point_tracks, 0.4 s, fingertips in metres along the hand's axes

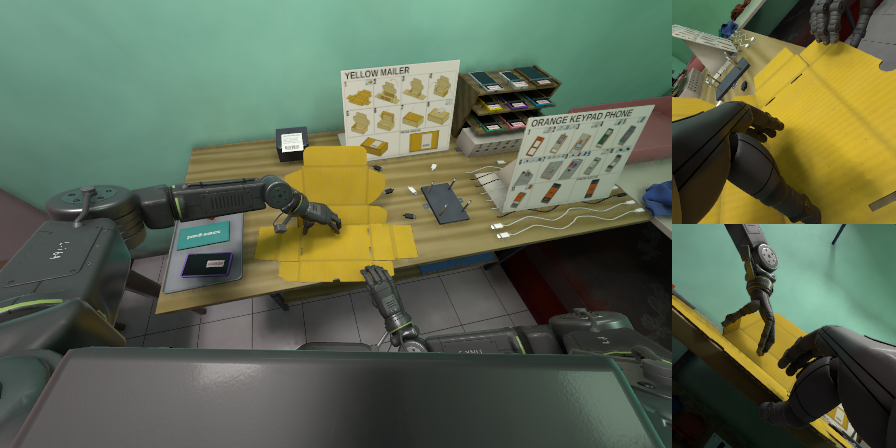R 83 152 608, -32 -29 90, -24 -89 -38, 40, tips 13 13 104, 17 66 105, 3 66 105, -10 66 102, -23 68 91. L -44 22 671, 2 54 84, -100 7 -2, 81, tips 13 10 103, 18 -89 104, 3 -90 105, -10 -90 102, -23 -87 86. Base. Head 1 57. Camera 607, 0 -54 -84
0: (389.3, 306.8, 0.500)
1: (367.6, 287.7, 0.620)
2: (363.3, 269.9, 0.597)
3 thumb: (0.013, 0.013, 0.104)
4 index: (0.017, 0.066, 0.105)
5 middle: (0.003, 0.066, 0.105)
6 ring: (-0.010, 0.066, 0.102)
7 little: (-0.023, 0.068, 0.091)
10: (316.9, 206.0, 0.570)
11: (303.6, 231.6, 0.670)
12: (337.2, 229.1, 0.672)
13 thumb: (0.013, 0.010, 0.103)
14 index: (0.018, -0.089, 0.104)
15 middle: (0.003, -0.090, 0.105)
16 ring: (-0.010, -0.090, 0.102)
17 little: (-0.023, -0.087, 0.086)
base: (0.000, 0.000, 0.000)
head: (0.015, 0.997)

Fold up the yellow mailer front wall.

0: (387.8, 294.8, 0.501)
1: (366.2, 277.6, 0.620)
2: (362.1, 259.5, 0.597)
10: (317.4, 212.4, 0.593)
11: (304.4, 236.0, 0.693)
12: (336.9, 233.8, 0.695)
13 thumb: (0.013, 0.011, 0.103)
17 little: (-0.024, -0.088, 0.085)
base: (0.000, 0.000, -0.001)
head: (0.013, 0.997)
